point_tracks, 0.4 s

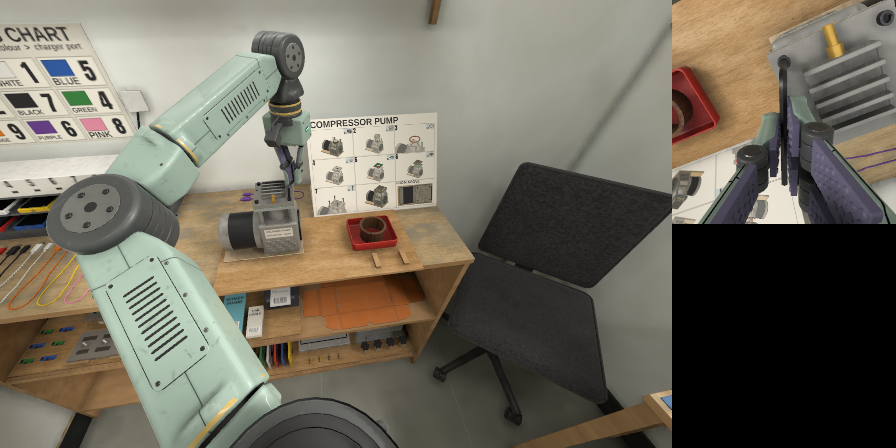R -100 -113 614, 0 74 68, -97 -17 19, 4. Base. Head -11 42. Camera 552, 0 -74 -67
0: (286.9, 126.0, 0.532)
1: (298.0, 176.4, 0.611)
2: (288.6, 175.1, 0.616)
base: (0.000, 0.000, 0.000)
head: (-0.198, 0.739)

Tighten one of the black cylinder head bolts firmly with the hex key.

0: (284.5, 126.1, 0.534)
1: (295.2, 176.0, 0.614)
2: (287.1, 175.4, 0.616)
